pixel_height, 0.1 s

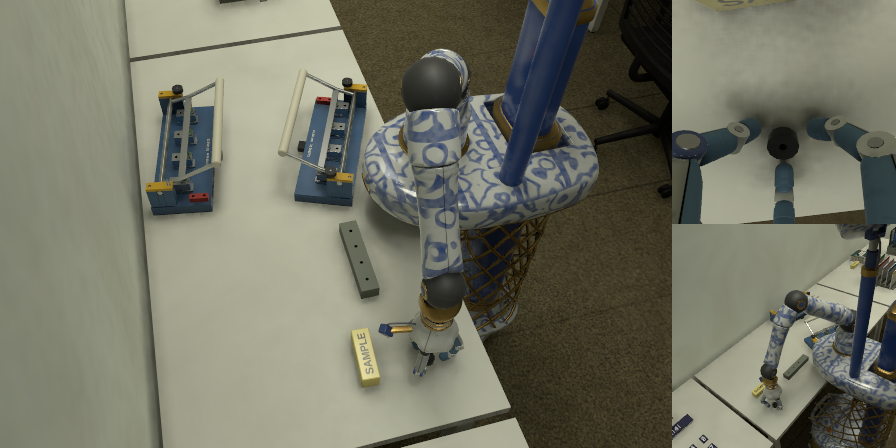R 179 1139 569, 1 100 0, 45 0 90, 46, tips 0 -31 147, 27 15 147, -27 16 147. Base. Camera 1158, 0 78 62, 100 0 0

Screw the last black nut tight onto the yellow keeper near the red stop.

R427355018500500500489t500505500i495497500m504497500 B500500500
